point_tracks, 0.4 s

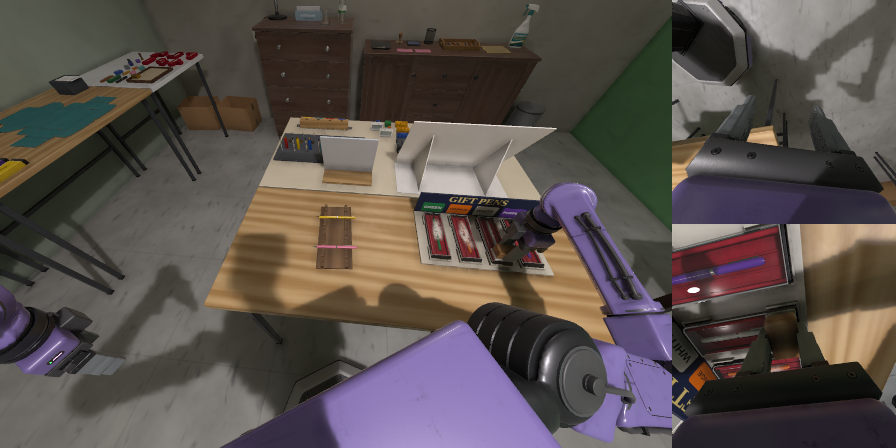R 494 79 646, 0 61 79, -10 79 -61, 37. L -437 237 413, 0 62 79, -89 -36 28, 75. Base. Head -24 52. Camera 613, 0 -62 -78
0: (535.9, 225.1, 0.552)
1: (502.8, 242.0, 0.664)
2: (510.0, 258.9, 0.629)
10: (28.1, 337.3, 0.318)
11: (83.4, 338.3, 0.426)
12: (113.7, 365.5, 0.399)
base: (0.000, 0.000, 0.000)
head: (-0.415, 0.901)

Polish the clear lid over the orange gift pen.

0: (528.0, 224.3, 0.550)
1: (497.0, 243.4, 0.658)
2: (502.9, 257.4, 0.629)
10: (28.2, 337.4, 0.318)
11: (83.5, 338.3, 0.426)
12: (113.8, 365.5, 0.399)
base: (0.000, 0.000, -0.001)
